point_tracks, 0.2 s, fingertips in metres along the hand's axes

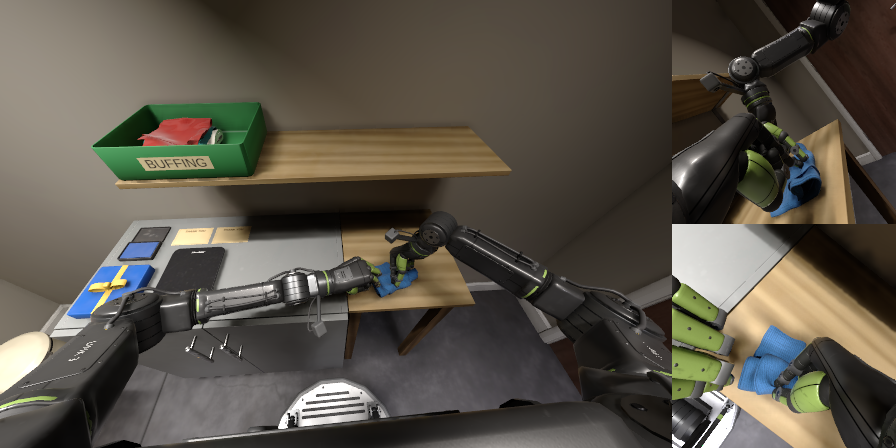R 174 165 656, -11 95 28, -20 -30 93, 0, tips 14 38 125, 18 52 126, 6 45 63, -10 43 55, -22 42 50. L 109 164 608, 65 34 68, -70 61 36, 0, tips 21 -44 80, 17 -48 124, 6 -43 74, -10 -40 66, -22 -38 60. Base. Camera 1440, 0 -67 -75
0: (402.4, 241.4, 0.622)
1: (396.1, 281.4, 0.646)
2: (393.0, 277.7, 0.665)
3 thumb: (0.014, 0.038, 0.125)
4 index: (0.018, 0.052, 0.126)
5 middle: (0.006, 0.045, 0.063)
6 ring: (-0.010, 0.043, 0.055)
7 little: (-0.022, 0.042, 0.050)
10: (348.2, 275.4, 0.526)
11: (372.2, 285.1, 0.612)
12: (377.9, 281.3, 0.605)
13 thumb: (0.021, -0.044, 0.080)
14 index: (0.017, -0.048, 0.124)
15 middle: (0.006, -0.043, 0.074)
16 ring: (-0.010, -0.040, 0.066)
17 little: (-0.022, -0.038, 0.060)
base: (0.000, 0.000, 0.000)

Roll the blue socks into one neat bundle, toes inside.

0: (401.2, 240.5, 0.619)
1: (394.5, 279.2, 0.652)
2: (391.4, 275.2, 0.671)
3 thumb: (0.017, 0.055, 0.120)
4 index: (0.019, 0.038, 0.121)
7 little: (-0.021, 0.041, 0.051)
10: (348.3, 275.4, 0.526)
11: (372.3, 285.1, 0.612)
12: (377.9, 281.3, 0.605)
13 thumb: (0.021, -0.045, 0.081)
14 index: (0.017, -0.047, 0.124)
15 middle: (0.006, -0.044, 0.074)
